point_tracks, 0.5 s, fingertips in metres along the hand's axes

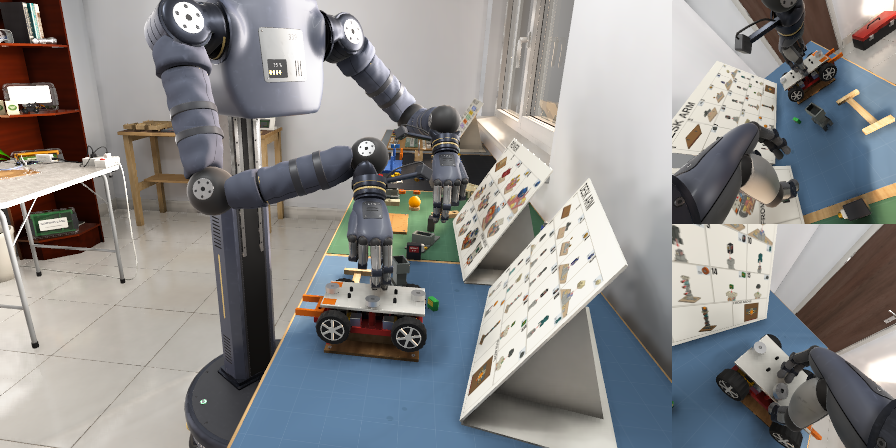R 75 93 815, 0 94 33, 0 33 -94, 37, tips 15 21 124, 24 72 125, 7 73 125, -10 40 66, -21 39 59. L 233 -24 1039, 0 94 33, 7 -33 94, 37, tips 14 -20 125, 23 -73 125, 7 -73 125, -10 -40 66, -21 -39 59. Base. Camera 1216, 0 -94 -33
0: (379.6, 211.1, 0.776)
1: (376.0, 268.5, 0.842)
2: (378.6, 282.4, 0.789)
3 thumb: (0.015, 0.021, 0.124)
4 index: (0.024, 0.072, 0.125)
5 middle: (0.007, 0.073, 0.125)
6 ring: (-0.010, 0.040, 0.066)
7 little: (-0.021, 0.039, 0.059)
10: (441.3, 160.0, 1.000)
11: (435.6, 208.5, 1.066)
12: (439.2, 216.2, 1.012)
13 thumb: (0.014, -0.020, 0.125)
14 index: (0.023, -0.073, 0.125)
15 middle: (0.007, -0.073, 0.125)
16 ring: (-0.010, -0.040, 0.066)
17 little: (-0.021, -0.039, 0.059)
base: (0.000, 0.000, 0.000)

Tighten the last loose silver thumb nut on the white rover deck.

0: (378.0, 211.7, 0.774)
1: (361.3, 272.3, 0.827)
2: (390.7, 279.2, 0.802)
3 thumb: (0.016, 0.020, 0.124)
5 middle: (0.007, 0.072, 0.125)
10: (440.9, 160.0, 0.999)
11: (435.4, 208.4, 1.066)
12: (439.0, 216.2, 1.012)
13 thumb: (0.015, -0.020, 0.125)
17 little: (-0.021, -0.039, 0.060)
